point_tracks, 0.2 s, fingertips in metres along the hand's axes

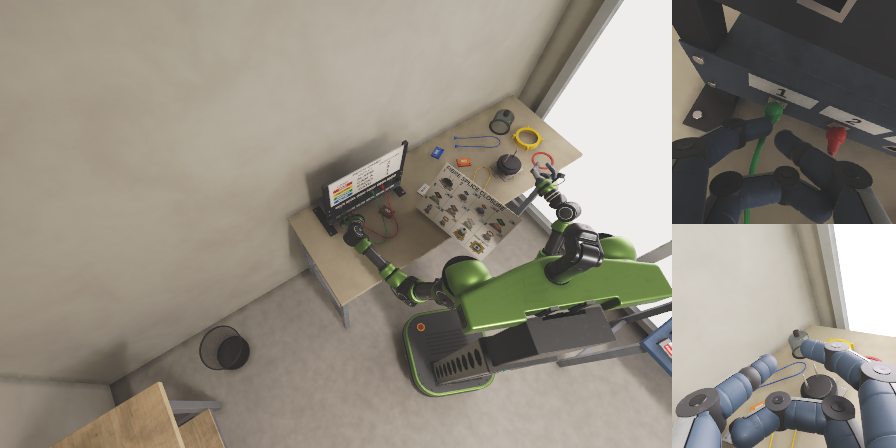R 880 -246 1548, 13 -81 57, 97 23 11, 0, tips 0 -14 147, 12 22 147, -12 -22 98. L 56 -20 1830, -32 -10 94, 68 -71 16, 0, tips 0 1 145, 12 -18 144, -12 20 99. Base. Camera 2552, -5 -44 -89
0: (546.1, 186.7, 1.480)
1: (538.3, 164.9, 1.547)
2: (542.5, 166.1, 1.549)
3 thumb: (0.000, -0.014, 0.147)
4 index: (0.012, 0.022, 0.147)
5 middle: (-0.012, -0.022, 0.098)
10: (354.8, 221.4, 1.717)
11: (347.3, 217.6, 1.831)
12: (344.7, 220.4, 1.828)
13 thumb: (0.000, 0.001, 0.145)
14 index: (0.012, -0.018, 0.144)
15 middle: (-0.012, 0.020, 0.099)
base: (0.000, 0.000, 0.000)

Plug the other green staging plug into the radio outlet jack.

0: (545.9, 186.6, 1.480)
1: (538.1, 164.8, 1.548)
2: (542.3, 166.0, 1.550)
5 middle: (-0.012, -0.022, 0.097)
10: (354.4, 221.0, 1.719)
11: (347.0, 217.2, 1.833)
12: (344.3, 220.0, 1.830)
13 thumb: (0.000, -0.002, 0.144)
14 index: (0.012, -0.005, 0.145)
15 middle: (-0.012, 0.022, 0.097)
base: (0.000, 0.000, 0.001)
